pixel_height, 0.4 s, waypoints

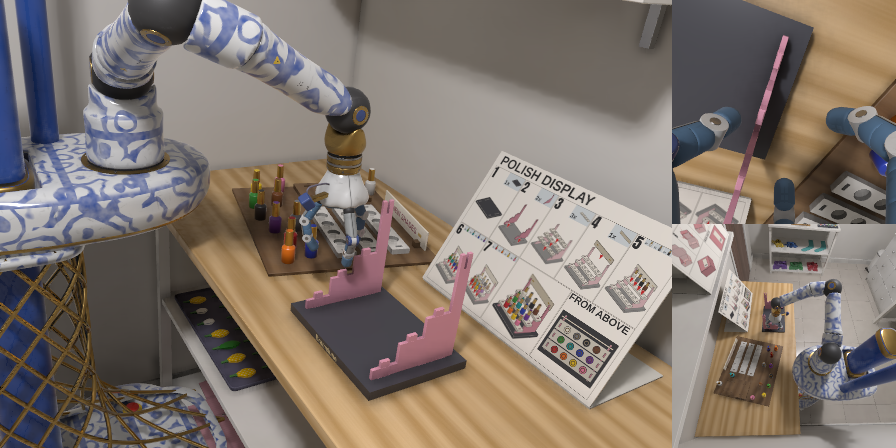R 53 509 989, 4 100 1, -32 0 95, 72, tips 0 -44 147, 38 22 147, -38 22 147. Base. Camera 626, 4 42 90, 100 -10 0

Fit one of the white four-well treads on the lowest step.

R334225123500553502502t500499500i501501500m499501500 B500500500
